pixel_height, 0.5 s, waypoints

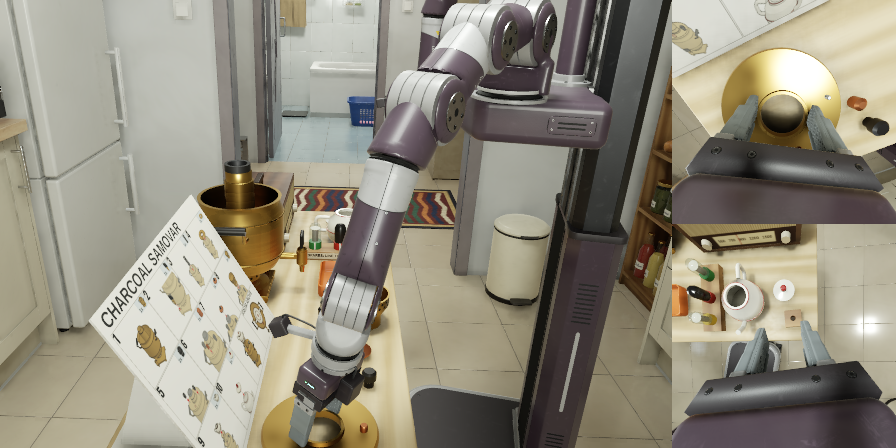R 137 423 1475, -49 87 -5, -11 0 99, 46. L -17 577 641, -19 97 14, 58 0 81, 70. Base. Camera 608, 1 38 92, 100 -2 0

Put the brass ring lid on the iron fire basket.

R381160185500500500500 L314400064500500500490 B500500500
